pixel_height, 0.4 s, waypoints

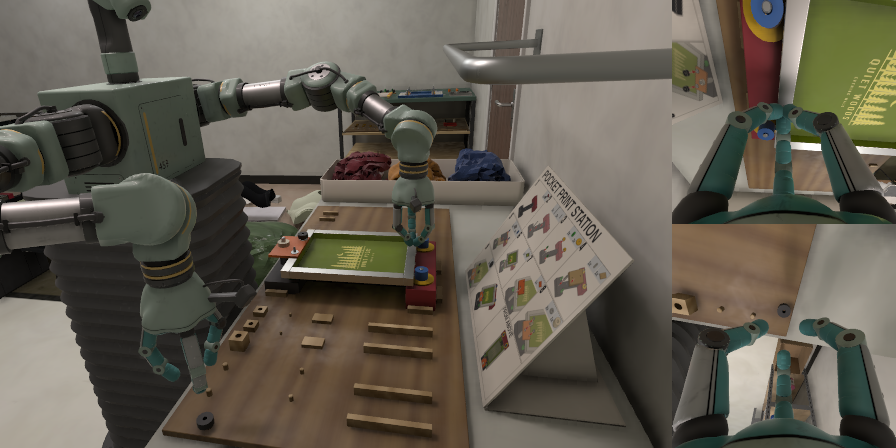R -220 404 463, 1 100 0, -50 0 -87, 41, tips 0 -29 147, 25 14 147, -25 14 147. L 149 413 866, 0 100 0, -91 0 -40, 0, tips 0 6 147, 7 -5 146, -7 -5 147. Base. Camera 521, -2 39 92, 100 6 0

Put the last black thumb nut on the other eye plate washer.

R196383092500500500501t500500500i500501500m500500500 L411238108500500500500t500497498i496502498m504502498 B500499500
